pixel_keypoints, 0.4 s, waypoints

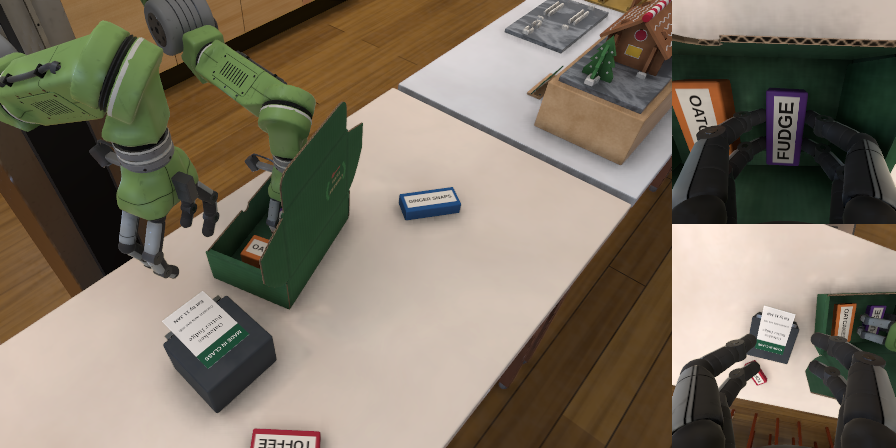R -207 25 681, 0 67 74, 44 -67 60, 60, tips 18 -38 146, 18 38 146, -18 38 146, -18 -38 146. L -74 -2 981, 0 67 74, 44 -67 60, 38, tips 18 28 146, 18 -26 147, -18 -26 146, -18 27 146. Base. Camera 1570, -1 -67 -74

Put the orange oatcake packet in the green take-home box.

R320426500322562498362496502t500499500i500500500m500500500r500500500 L456429504465488499455510508t500493498i500513497m500515496r500483494 B500500500
